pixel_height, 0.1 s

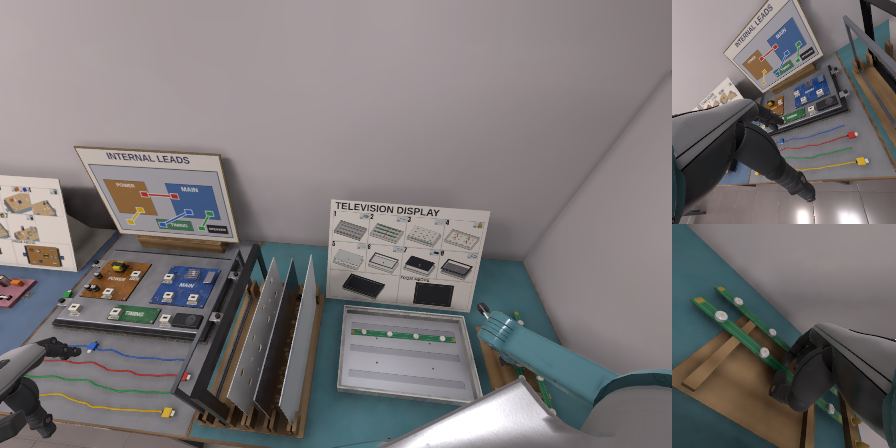R 455 745 242, 7 100 -1, 99 -7 -14, 3, tips 18 33 106, 18 58 108, 6 44 68. L -448 504 132, 0 100 0, 35 0 -94, 96, tips 15 12 123, 21 -106 124, 4 -106 125. Base. Head -20 45. Camera 750, 0 70 71, 100 0 0

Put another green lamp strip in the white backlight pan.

R518364015500500500497t500502499i500497499m500500500 L059386246 B500500500
